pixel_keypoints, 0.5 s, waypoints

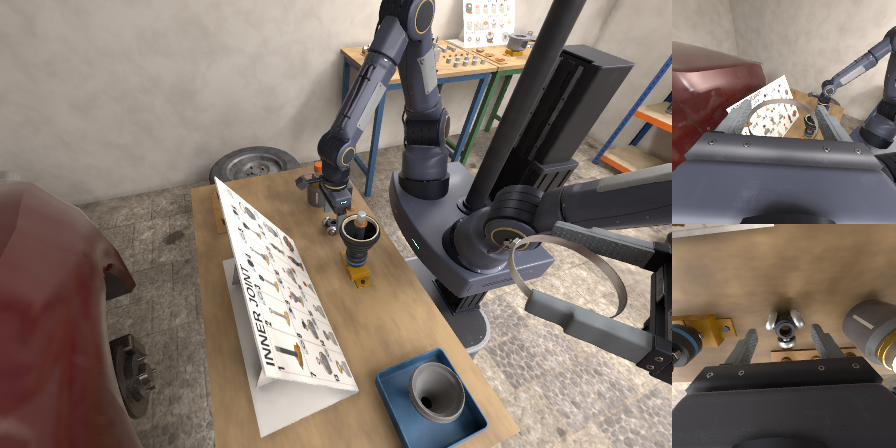R -7 -16 871, -4 70 71, -40 -67 63, 78. L 200 38 279, -79 -32 52, 60 -55 58, 92. Base. Camera 656, 4 -70 -71

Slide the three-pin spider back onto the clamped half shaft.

R498452525501511533491488511 L888661500727514488705620514 B500500500
